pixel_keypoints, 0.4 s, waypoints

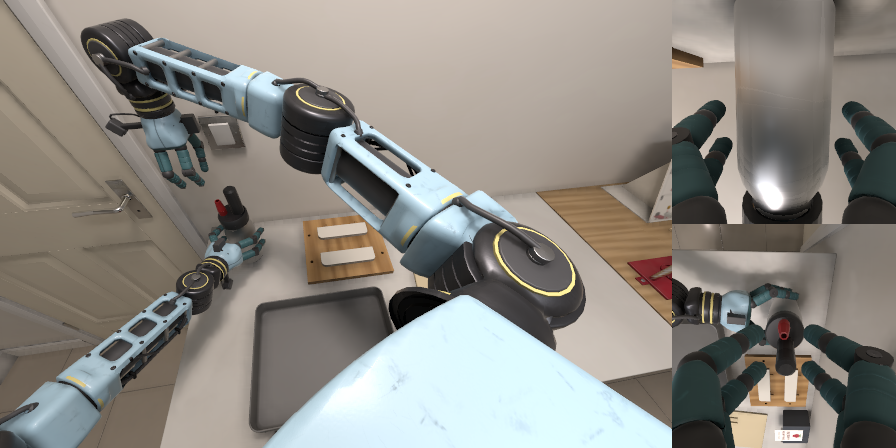R -306 -107 522, 0 65 76, -18 -75 64, 32, tips 19 -24 131, 19 24 131, -19 24 131, -19 -24 131. L -266 32 689, 9 -48 87, -100 -7 6, 97, tips 19 56 131, 19 -56 131, -19 -56 131, -19 56 131. Base. Head -47 49. Camera 640, 0 -65 -76

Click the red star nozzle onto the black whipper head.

R323333480352428487357408480t500500500i500500500m500501499r500500500 L384555501383513500426518500t500500500i500501500m500500500r500501500 B500500500 E502500
